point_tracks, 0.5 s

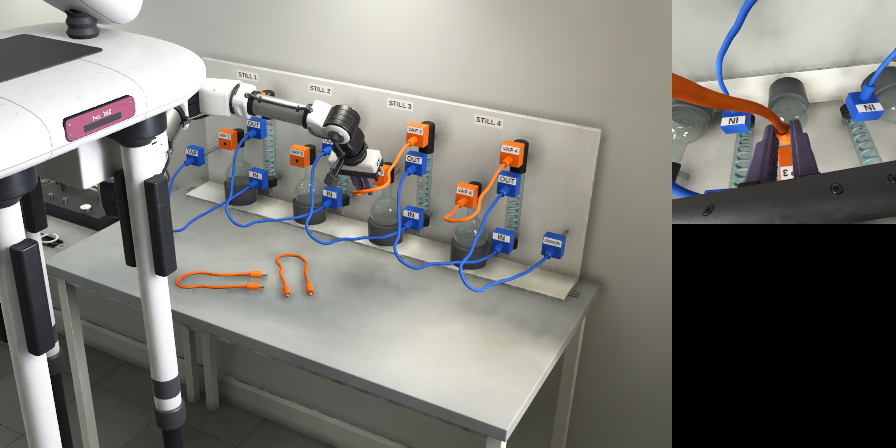R 68 -82 1977, 25 57 78, -91 -14 39, 14. Base. Camera 999, 1 -90 -44
0: (352.2, 154.4, 1.883)
1: (371.3, 188.2, 1.971)
2: (357.6, 186.4, 1.984)
base: (0.000, 0.000, 0.000)

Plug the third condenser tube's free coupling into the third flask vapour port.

0: (350.9, 160.4, 1.889)
1: (371.5, 186.4, 1.985)
2: (363.9, 184.5, 1.994)
